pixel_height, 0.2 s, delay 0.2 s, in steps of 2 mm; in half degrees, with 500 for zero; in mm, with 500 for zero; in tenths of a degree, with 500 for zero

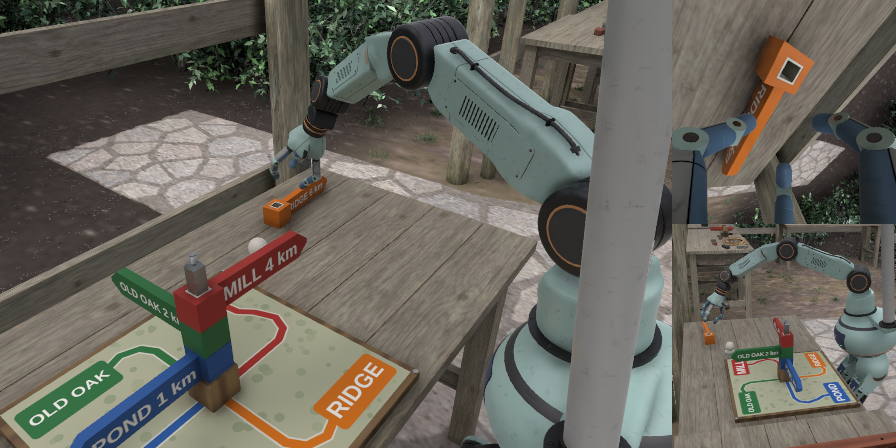R -108 579 1187, -40 88 25, -75 -47 46, 64, tips 0 -40 147, 35 20 146, -35 20 146. Base. Camera 1434, 0 52 85, 100 -1 0

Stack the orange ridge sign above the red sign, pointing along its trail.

R292182408500500500501t500500500i500500500m500500500
